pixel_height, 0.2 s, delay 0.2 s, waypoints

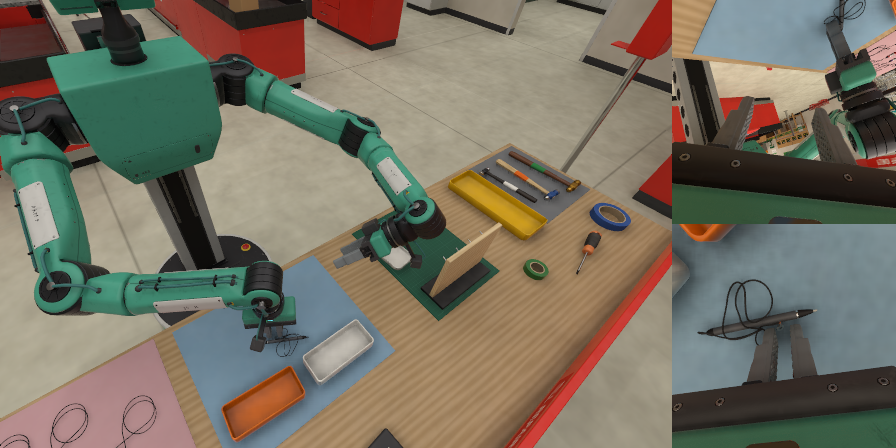R -112 765 348, 1 100 0, -99 1 -12, 14. L 46 620 470, -80 60 -6, -27 -44 -86, 60. Camera 779, 4 73 68, 100 -5 0

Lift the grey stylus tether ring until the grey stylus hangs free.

R273332014500500500500 L342255159500500501499
